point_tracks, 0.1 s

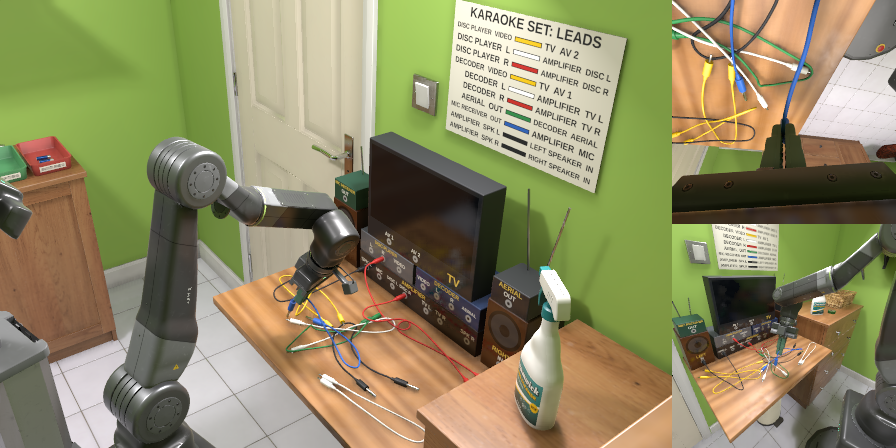R -79 166 1509, -36 64 68, -59 40 -70, 3. Base. Camera 1822, -1 -87 -49
0: (318.5, 264.6, 1.428)
1: (303.5, 293.8, 1.517)
2: (297.2, 298.7, 1.501)
base: (0.000, 0.000, 0.000)

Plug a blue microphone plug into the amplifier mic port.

0: (307.7, 265.2, 1.446)
1: (292.4, 291.5, 1.538)
2: (286.4, 295.3, 1.525)
